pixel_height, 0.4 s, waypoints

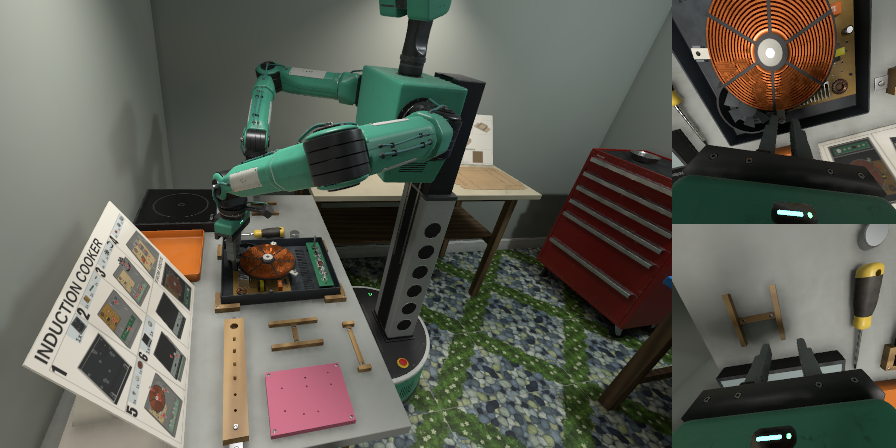R -217 585 1132, 0 100 0, 25 0 -97, 38. L -211 588 792, 0 100 0, -21 0 -98, 18. Base. Camera 661, 6 50 86, 99 -12 0

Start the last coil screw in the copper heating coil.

R255196076 L233265090500450500504 B500500500
